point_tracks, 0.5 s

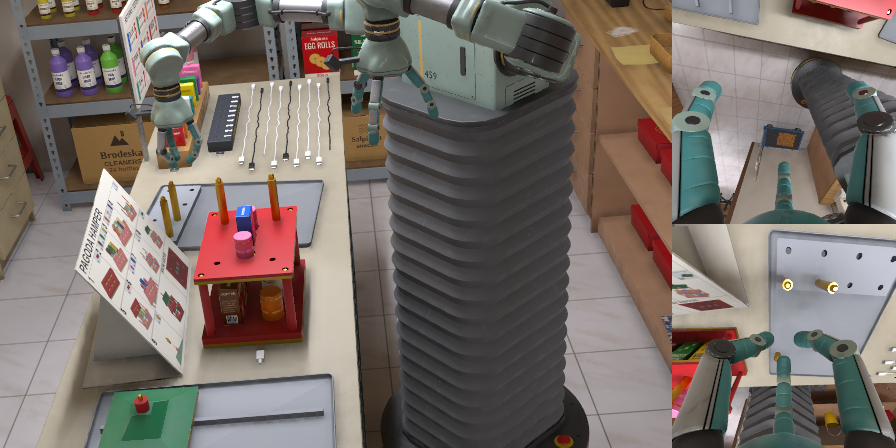R -358 -150 2183, 9 87 49, 52 -46 72, 28, tips 0 -22 146, 19 11 147, -19 11 146. L 91 -186 1676, 8 87 49, -65 -32 69, 142, tips 0 82 147, 71 -41 147, -71 -41 147. Base. Camera 1124, -8 -87 -49
0: (169.7, 108.6, 2.124)
1: (172.0, 161.6, 2.165)
2: (185.2, 153.1, 2.200)
3: (0.000, -0.022, 0.146)
4: (0.019, 0.011, 0.147)
5: (-0.019, 0.011, 0.146)
10: (382.7, 51.6, 1.617)
11: (355.9, 106.0, 1.731)
12: (419.5, 128.8, 1.620)
13: (0.000, 0.082, 0.147)
14: (0.071, -0.041, 0.147)
15: (-0.071, -0.041, 0.147)
base: (0.000, 0.000, 0.000)

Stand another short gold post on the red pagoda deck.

0: (159.2, 122.3, 2.235)
1: (161.4, 172.3, 2.277)
2: (174.1, 164.2, 2.311)
10: (382.4, 51.6, 1.617)
11: (355.7, 106.1, 1.731)
12: (419.3, 128.8, 1.620)
